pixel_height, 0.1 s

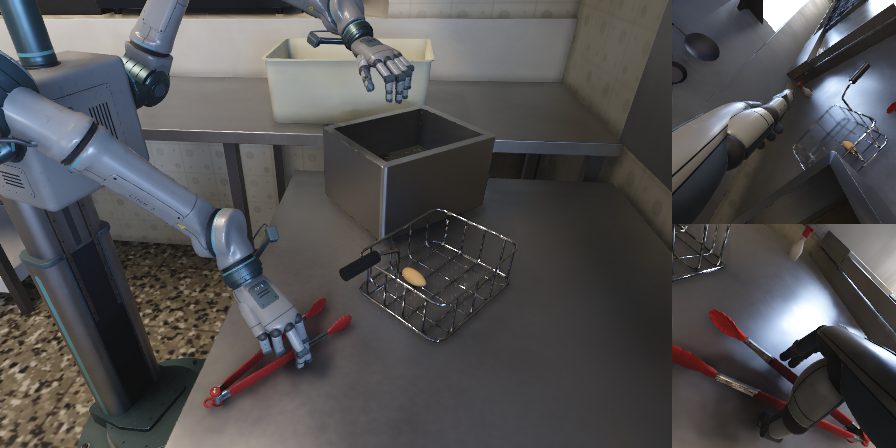R -93 573 508, 7 100 1, 69 -4 -72, 69, tips 15 6 122, 23 89 123, 6 89 123, -9 31 78, -19 33 70. L 86 284 883, 20 95 -24, -48 31 82, 0, tips 64 -96 80, 23 -89 110, 5 -93 116, -14 -89 112, -33 -79 97. Camera 592, -1 55 84, 100 2 0

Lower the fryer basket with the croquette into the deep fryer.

R286338033t500500500i500500500m500500500r500500499l500500500 L382105307500501492500t500500500i500505500m500505500r500505499l501505499
